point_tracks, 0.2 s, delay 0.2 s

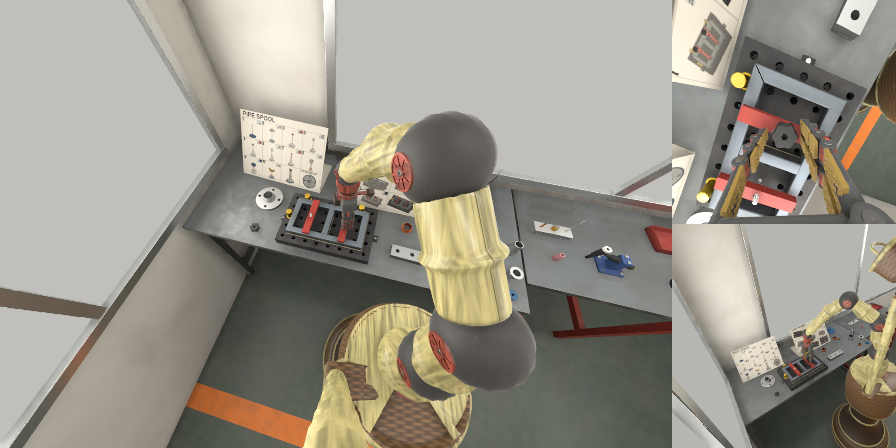R 39 -18 906, 0 49 87, 17 86 -49, 52. Base. Camera 891, 0 -49 -87
0: (345.9, 201.4, 0.801)
1: (343.0, 211.0, 0.923)
2: (346.4, 226.2, 0.888)
base: (0.000, 0.000, 0.000)

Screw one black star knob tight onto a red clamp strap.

0: (345.8, 201.3, 0.801)
1: (336.4, 215.4, 0.913)
2: (353.0, 221.5, 0.898)
